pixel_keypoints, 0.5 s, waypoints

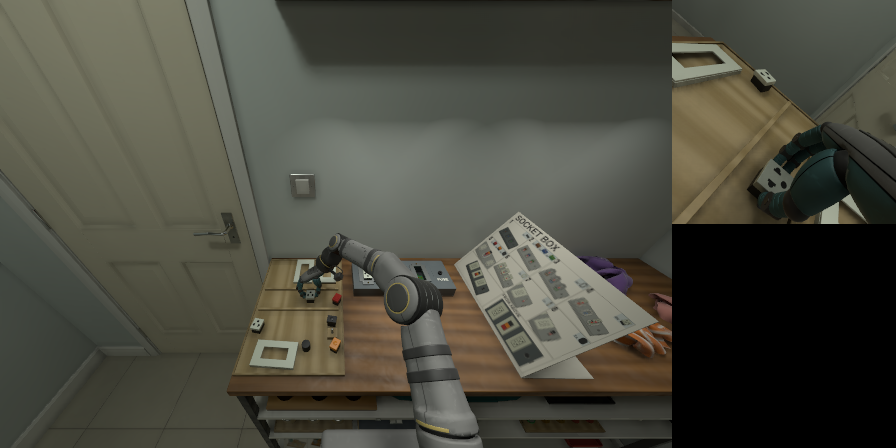R -89 243 777, 0 90 43, -100 1 -1, 28, tips 13 19 105, 20 60 105, 6 59 105. Base. Camera 677, 0 -82 -57

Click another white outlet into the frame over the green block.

R479543493483587491475585499t501513497i500495499m500494498 B500500500
